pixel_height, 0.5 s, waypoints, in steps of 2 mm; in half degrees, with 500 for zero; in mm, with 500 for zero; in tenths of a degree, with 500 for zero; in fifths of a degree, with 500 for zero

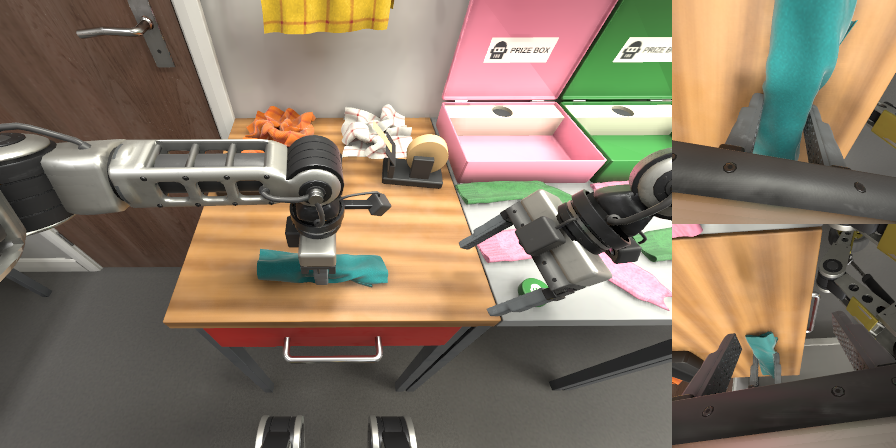R 206 370 201, -53 85 0, 15 9 -98, 90. L -23 432 250, 0 100 1, 0 1 -100, 39. Base. Head 0 52. Camera 1248, 0 79 62, 100 0 0

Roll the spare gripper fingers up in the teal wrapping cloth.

R483273439 L321266407499500500491
